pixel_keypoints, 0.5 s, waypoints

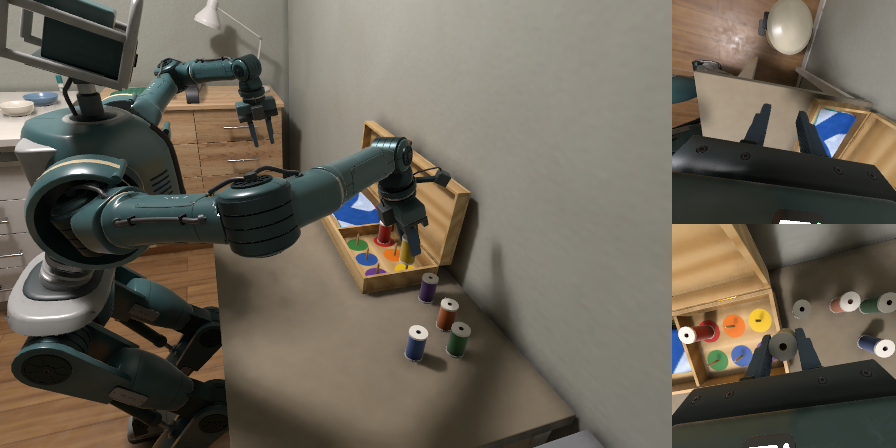R 152 41 794, 28 77 57, 31 49 -81, 32. L -216 -248 1162, 12 83 55, 95 -26 19, 36. Base. Camera 1354, 5 -86 -51

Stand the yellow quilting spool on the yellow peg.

R565446574570505564580521574 B500500500
